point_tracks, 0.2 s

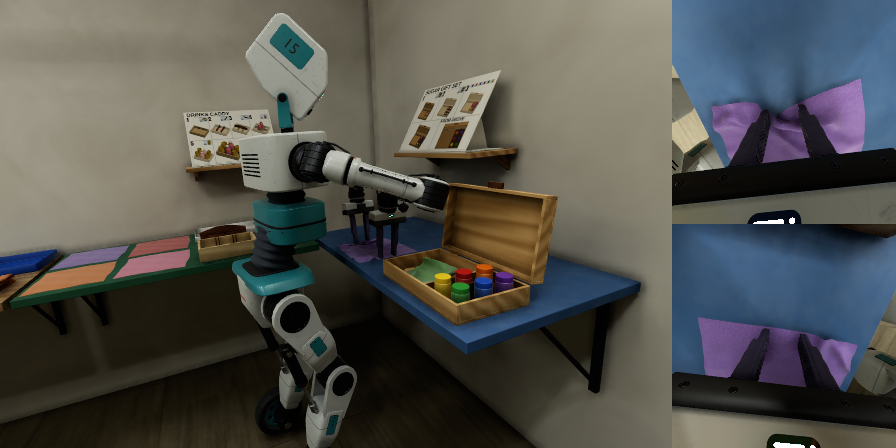R 190 109 1284, 3 95 31, -92 15 -36, 45. L 110 71 1468, 12 99 11, 92 -15 35, 44. Base. Camera 1234, -8 -97 -23
0: (386.5, 221.5, 1.247)
1: (393.6, 250.7, 1.296)
2: (378.4, 253.8, 1.272)
10: (357.6, 211.7, 1.454)
11: (367.5, 238.3, 1.479)
12: (354.0, 240.9, 1.457)
base: (0.000, 0.000, 0.000)

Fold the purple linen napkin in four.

0: (386.6, 221.8, 1.247)
1: (393.3, 251.1, 1.295)
2: (378.8, 254.0, 1.273)
10: (356.9, 212.3, 1.461)
11: (366.6, 238.9, 1.487)
12: (353.2, 241.4, 1.464)
